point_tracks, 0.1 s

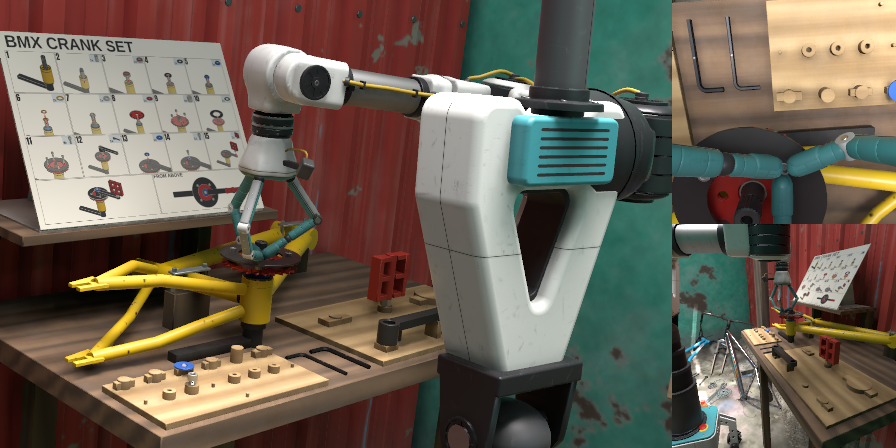R -113 70 1492, -11 97 22, -97 -6 -23, 5, tips 0 -8 166, 8 5 167, -9 4 167. Base. Camera 531, 11 -97 -22
0: (265.2, 190.9, 1.466)
1: (266.1, 271.3, 1.495)
2: (249.3, 270.5, 1.490)
3: (0.000, -0.008, 0.166)
4: (0.008, 0.005, 0.167)
5: (-0.009, 0.004, 0.167)
base: (0.000, 0.000, 0.000)

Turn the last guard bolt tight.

0: (265.2, 191.1, 1.466)
1: (265.5, 270.0, 1.503)
2: (249.5, 272.2, 1.482)
3: (0.000, -0.011, 0.166)
4: (0.010, 0.006, 0.167)
5: (-0.011, 0.004, 0.167)
